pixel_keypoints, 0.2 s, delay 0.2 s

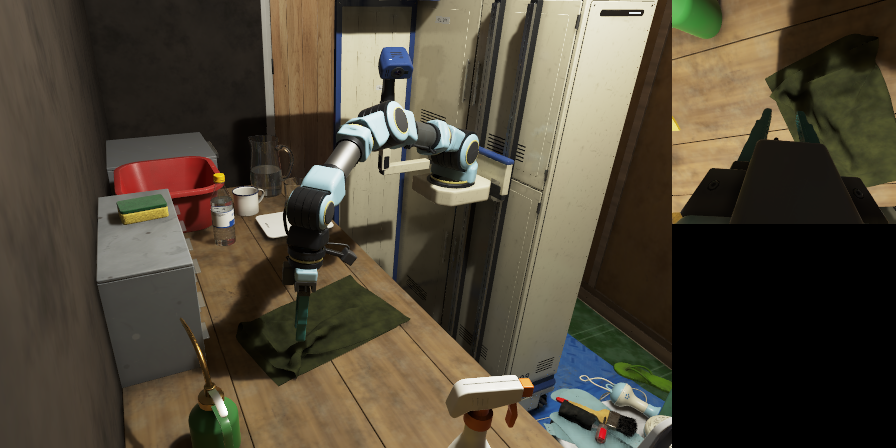R -70 202 931, -10 94 32, -12 -33 94, 36. Camera 676, 1 -90 -43

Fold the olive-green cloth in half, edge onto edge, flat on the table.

R474575489469672487469648488
